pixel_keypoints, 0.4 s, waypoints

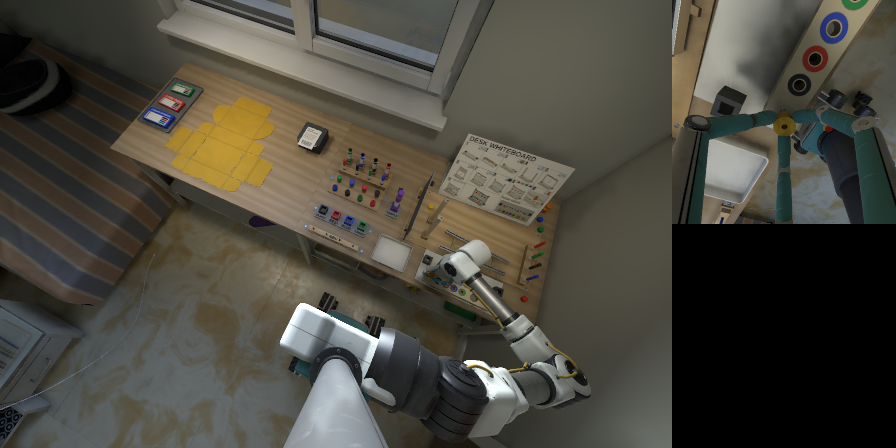R 384 204 1190, -16 37 91, -47 79 -40, 20, tips 0 -15 199, 14 8 199, -14 9 199. Base. Camera 1254, -1 -36 -93

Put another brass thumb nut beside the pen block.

R608564504595571501592579506t500515495i478488491m521487491 B500500500
